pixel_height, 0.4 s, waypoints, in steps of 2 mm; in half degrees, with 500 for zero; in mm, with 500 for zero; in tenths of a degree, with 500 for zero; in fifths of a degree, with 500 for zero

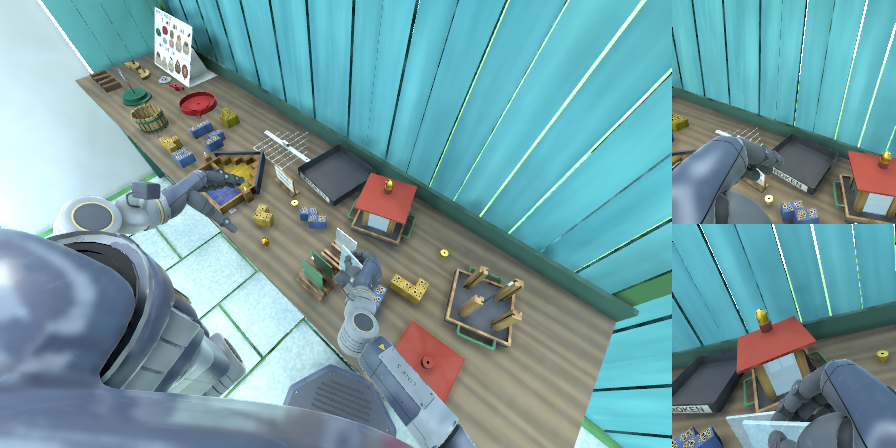R 40 650 333, -44 57 69, 82 -5 57, 0, tips 17 43 121, 21 58 124, 5 57 124, -12 60 122, -28 77 109. L -215 443 358, 67 73 14, 5 14 -99, 96, tips 15 12 123, 21 -106 124, 4 -106 125, -13 -107 122, -28 -104 102. Base. Head 19 56. Camera 1651, 0 82 57, 100 0 0

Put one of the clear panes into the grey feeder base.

R393246515502539496500t501509496i500495498m500496498r500500500l500500500 L234202603 B500500500
